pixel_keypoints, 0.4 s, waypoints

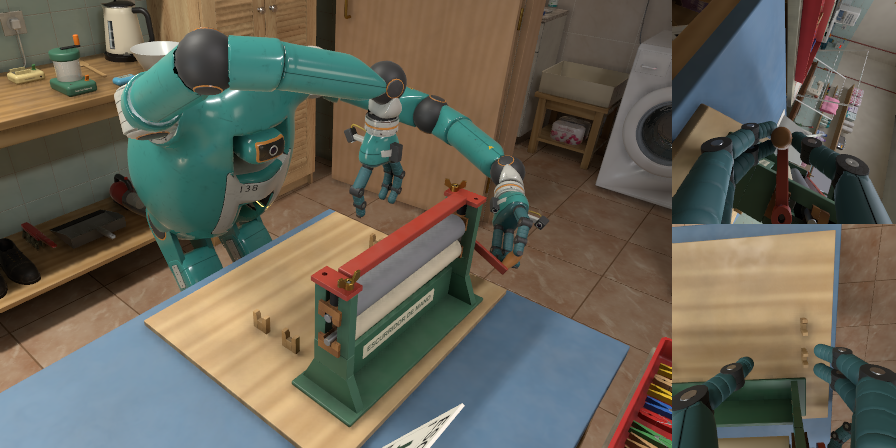R 75 -43 1055, -4 84 54, 66 -38 65, 65, tips 0 -42 145, 12 40 146, -12 40 146. L 329 56 1011, -17 71 -68, 27 -63 -72, 13, tips 0 15 145, 12 -15 146, -12 -16 146. Base. Camera 671, 3 -85 -53

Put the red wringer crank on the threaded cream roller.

R543380500523477498551453502t500500500i500500500m500500500 L672476499679533500674544490t500476488i500517492m500519492 B500500500
